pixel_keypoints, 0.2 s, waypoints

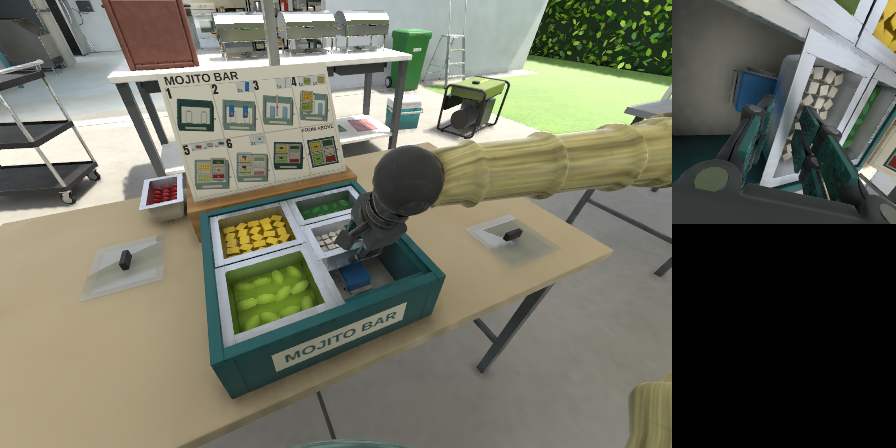R 45 42 554, -20 42 89, -35 -87 34, 30. Base. Head -8 39. Camera 483, 0 -78 -63

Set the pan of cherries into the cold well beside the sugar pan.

R542472447526534457516499459 B500500501 E500500
